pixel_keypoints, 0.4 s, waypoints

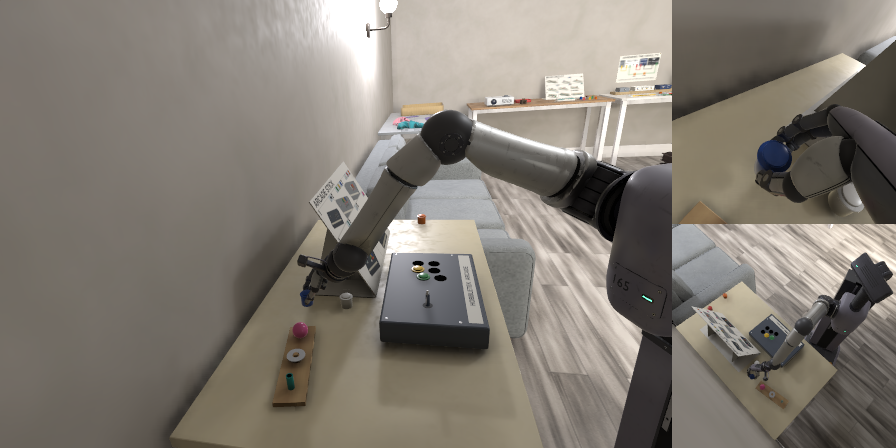R -67 172 918, -44 85 30, -7 -36 93, 23, tips 13 21 104, 20 57 105, 5 56 105, -8 36 47. Base. Camera 553, -9 -92 -37

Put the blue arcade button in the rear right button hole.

R557519447531582481534574465t501514496i499492498m500494498r500500500 B500500500
